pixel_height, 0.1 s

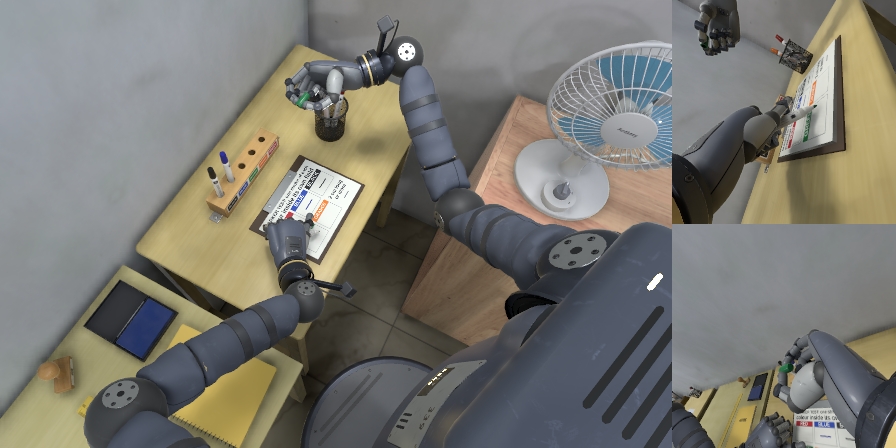R -47 620 533, -56 22 -80, -81 6 58, 2, tips 18 34 106, 18 57 109, 7 45 63, -11 43 56, -22 42 51. L -87 851 382, -41 81 42, -9 43 -90, 0, tips 62 -95 83, 23 -43 55, 5 -47 63, -12 -44 55, -29 -45 53. Base. Camera 869, 3 90 44, 100 -4 0

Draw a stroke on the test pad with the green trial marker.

R296107250500500500498t501510496i502488493m500500500r500500500l501499501 L278238013500500500500t499501501i500499500m500499497r500499498l500500501 B500500500
